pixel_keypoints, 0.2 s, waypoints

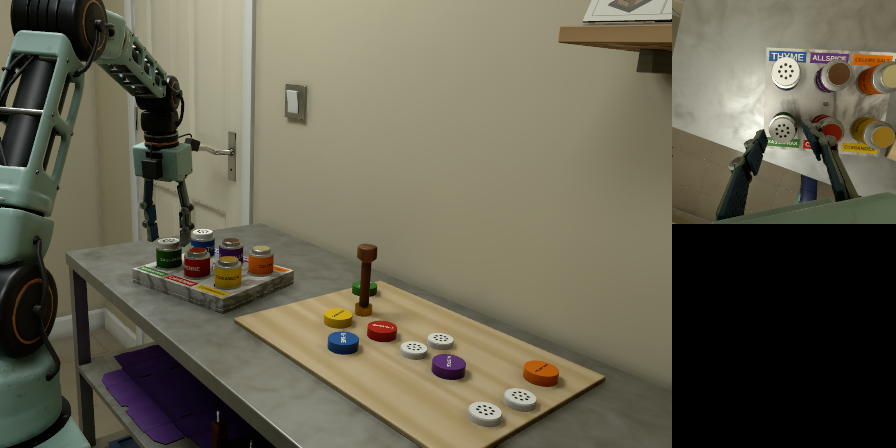R -338 18 1224, -3 93 37, 96 13 -24, 61. Base. Camera 450, 5 -97 -25

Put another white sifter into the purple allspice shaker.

R335418483321500484358508483
